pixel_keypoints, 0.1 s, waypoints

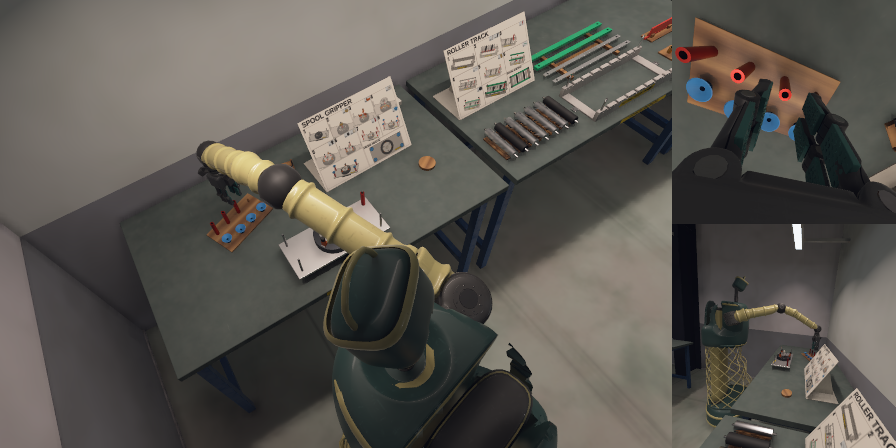R -396 -110 1709, 11 55 83, 51 -75 42, 36. Base. Camera 2289, -11 -55 -83

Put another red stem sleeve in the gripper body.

R383425502388463502397447502 B500500500
